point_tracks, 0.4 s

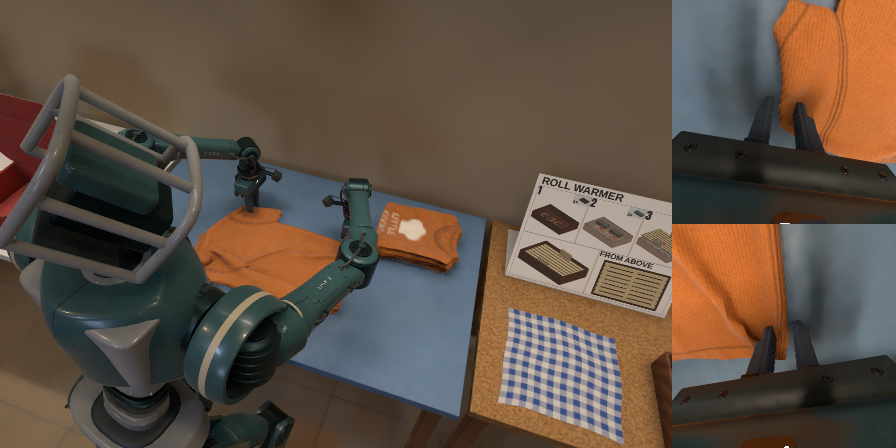R 44 62 1310, -7 73 68, 24 -65 72, 21. L -263 -58 1402, -6 73 68, -38 62 -69, 24. Base. Camera 1808, 4 -68 -73
0: (353.5, 213.9, 1.228)
1: (348.2, 248.8, 1.295)
2: (351.2, 239.4, 1.325)
10: (248.9, 174.4, 1.319)
11: (248.2, 208.9, 1.386)
12: (255.3, 200.7, 1.417)
base: (0.000, 0.000, 0.000)

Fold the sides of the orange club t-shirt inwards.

0: (353.1, 215.2, 1.226)
1: (348.1, 249.3, 1.296)
2: (350.6, 241.5, 1.320)
10: (248.5, 175.5, 1.317)
11: (248.4, 209.3, 1.386)
12: (254.3, 202.5, 1.411)
